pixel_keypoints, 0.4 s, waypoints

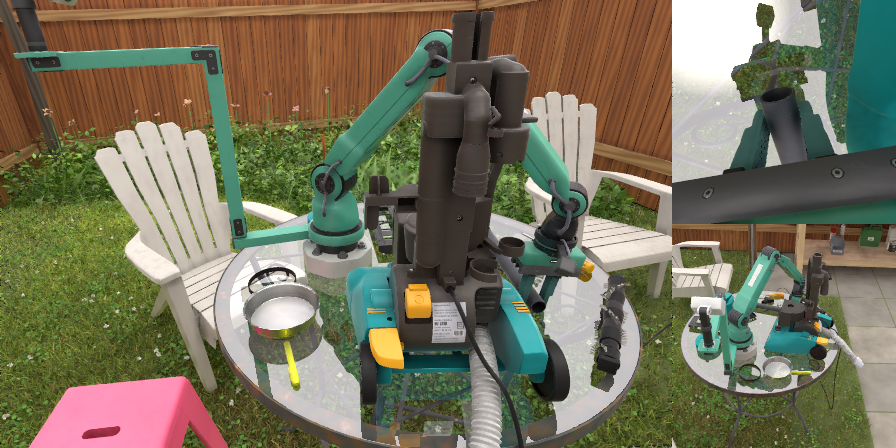R 395 151 773, -5 88 47, -100 -6 0, 30. Camera 502, -4 -90 -43

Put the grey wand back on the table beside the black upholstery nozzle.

R713535505709612505678609505
